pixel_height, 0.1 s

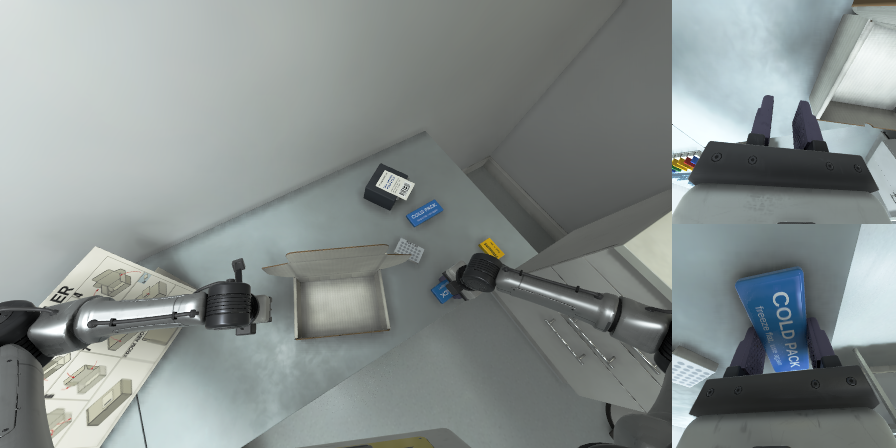R 361 776 136, 0 100 0, 55 0 -84, 52. L -191 636 44, 0 100 0, 100 0 9, 27. Base. Head -6 66. Camera 789, 0 91 41, 100 0 0

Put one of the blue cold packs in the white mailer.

R453283026500500500495 L256312153 B500500500 E501500
